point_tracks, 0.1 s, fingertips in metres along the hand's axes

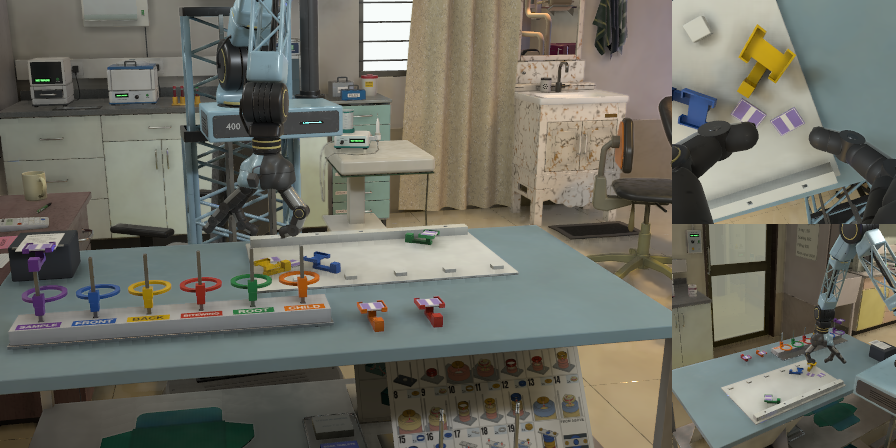R -143 22 1607, 0 96 27, -96 -8 27, 47, tips 0 -36 158, 30 124 157, 0 34 160, -30 125 157. Base. Camera 524, -1 -96 -27
0: (266.4, 177.9, 1.574)
1: (282.5, 234.6, 1.598)
2: (253.0, 232.1, 1.615)
3 thumb: (0.000, -0.036, 0.158)
4 index: (0.030, 0.124, 0.157)
5 middle: (0.000, 0.034, 0.160)
6 ring: (-0.030, 0.125, 0.157)
base: (0.000, 0.000, 0.000)

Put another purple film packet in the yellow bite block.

0: (268.2, 180.4, 1.593)
1: (281.9, 237.5, 1.610)
2: (256.3, 232.5, 1.643)
3 thumb: (0.000, -0.036, 0.159)
4 index: (0.030, 0.125, 0.157)
6 ring: (-0.030, 0.125, 0.156)
